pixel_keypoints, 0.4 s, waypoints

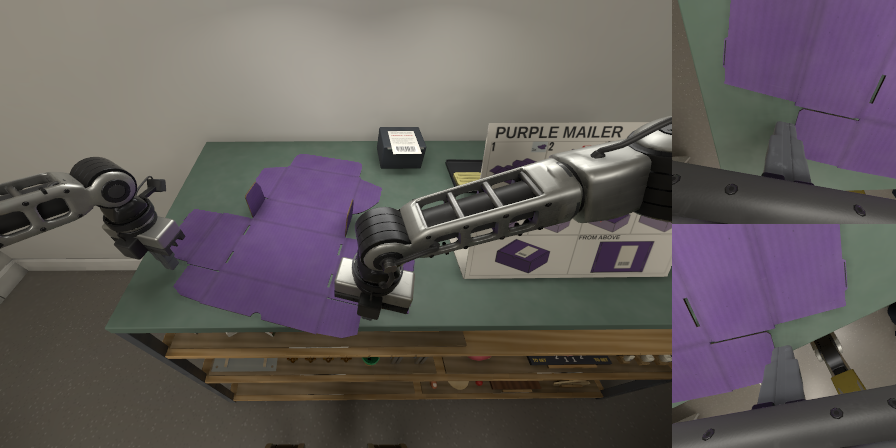R 57 156 487, 0 66 75, 97 19 -17, 0. L -335 77 556, 0 66 75, 97 19 -17, 0. Base. Head 0 49. Camera 504, 0 -66 -75

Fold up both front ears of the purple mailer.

R538581515525630512537634512 L304503510341560511332557511 B500500500 E501500
